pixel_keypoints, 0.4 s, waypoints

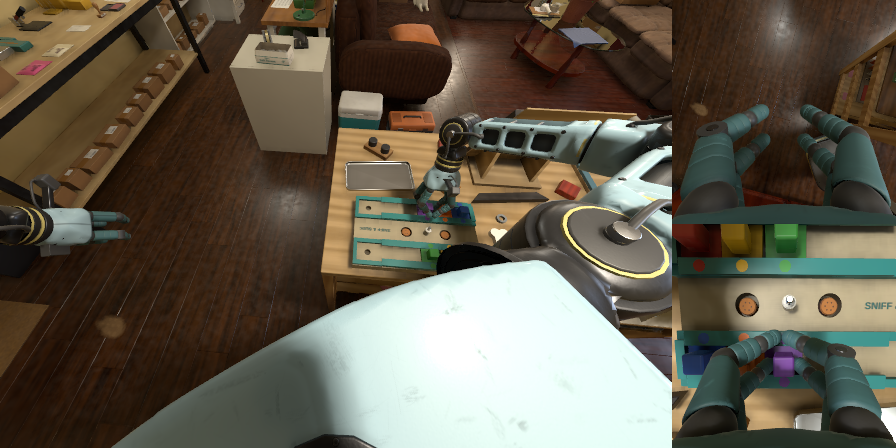R 268 -39 639, -3 75 66, -100 -7 3, 0, tips 19 -10 128, 19 6 127, -19 17 131, -19 -18 130. L -495 13 494, -7 7 99, 99 -15 8, 32, tips 19 24 131, 19 -23 131, -19 -24 131, -19 24 131. Base. Camera 605, 0 -48 -88

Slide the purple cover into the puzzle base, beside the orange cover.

R607421499598478499587478500t500491502i500510503m500498499r500502499 L210503499287505499266510500t500500500i500500500m500499500r500501500 B500500500
